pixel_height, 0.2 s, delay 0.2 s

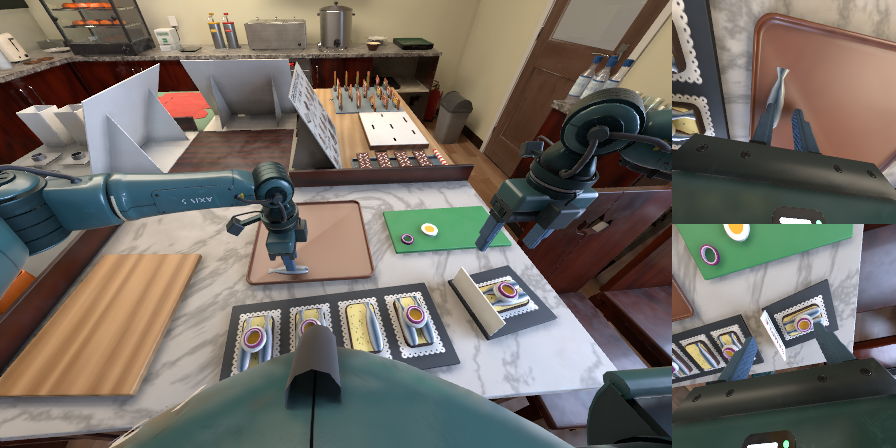R 303 318 273, 0 100 0, 100 0 7, 80. L -102 441 324, 2 100 0, -3 0 100, 24. Base. Camera 468, 0 71 71, 100 0 0

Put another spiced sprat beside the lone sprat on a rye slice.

R507241150 L284255048500500500506 B500500500
